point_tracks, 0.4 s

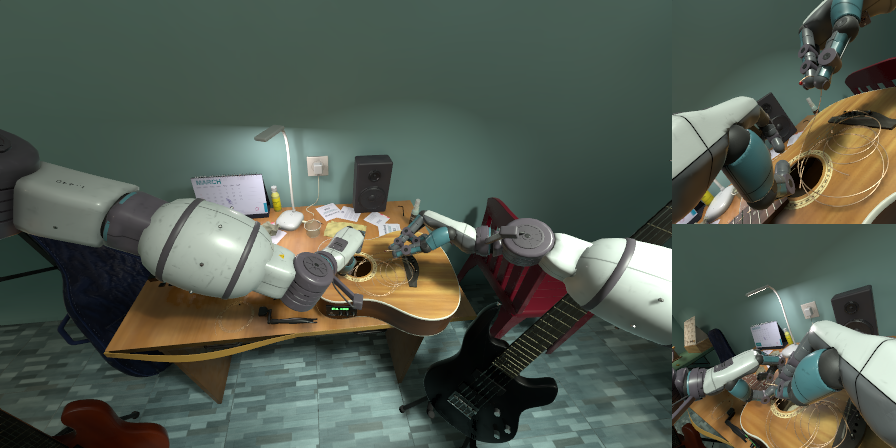R 150 60 592, -83 52 21, -31 -73 61, 0, tips 21 50 154, 27 63 155, 9 56 78. L 51 90 679, 21 37 91, -36 89 -28, 4, tips 24 -41 133, 27 -76 135, 9 -55 92. Base. Head -6 40. Camera 636, 0 -76 -64
0: (442.6, 221.7, 0.567)
1: (399.0, 251.0, 0.586)
2: (395.1, 244.4, 0.598)
3: (0.021, 0.050, 0.154)
4: (0.027, 0.063, 0.155)
5: (0.009, 0.056, 0.078)
10: (346.2, 242.8, 0.571)
11: (352.0, 259.6, 0.676)
12: (354.9, 251.6, 0.683)
13: (0.024, -0.041, 0.133)
14: (0.027, -0.076, 0.135)
15: (0.009, -0.055, 0.092)
base: (0.000, 0.000, 0.000)
head: (-0.100, 0.700)

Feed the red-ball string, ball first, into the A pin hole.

0: (438.5, 216.9, 0.555)
1: (398.7, 251.1, 0.590)
2: (393.9, 244.4, 0.599)
3: (0.023, 0.069, 0.148)
4: (0.028, 0.048, 0.149)
5: (0.009, 0.055, 0.079)
10: (346.0, 242.5, 0.571)
11: (351.9, 259.4, 0.676)
12: (354.8, 251.4, 0.683)
13: (0.024, -0.042, 0.134)
14: (0.026, -0.076, 0.135)
head: (-0.101, 0.700)
